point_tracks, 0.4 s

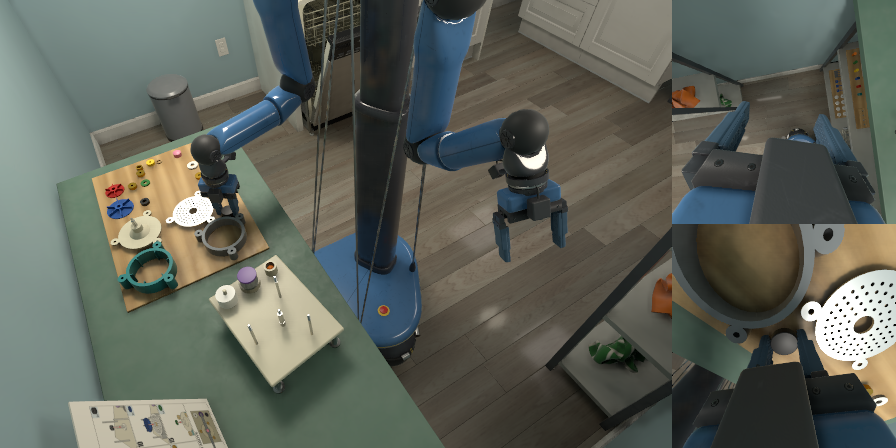R -312 -41 1221, 3 63 77, -99 -6 9, 37. L 369 42 803, 25 87 42, -96 26 2, 94. Base. Camera 930, -4 -63 -78
0: (216.0, 178.8, 1.128)
1: (236.2, 209.2, 1.218)
2: (216.8, 208.1, 1.223)
10: (526.7, 187.5, 0.753)
11: (501.2, 253.2, 0.804)
12: (560.1, 237.4, 0.801)
base: (0.000, 0.000, 0.000)

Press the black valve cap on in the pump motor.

0: (214.5, 173.6, 1.106)
1: (233.6, 204.8, 1.196)
2: (216.9, 203.9, 1.201)
10: (526.7, 187.5, 0.753)
11: (501.1, 253.2, 0.804)
12: (560.1, 237.4, 0.801)
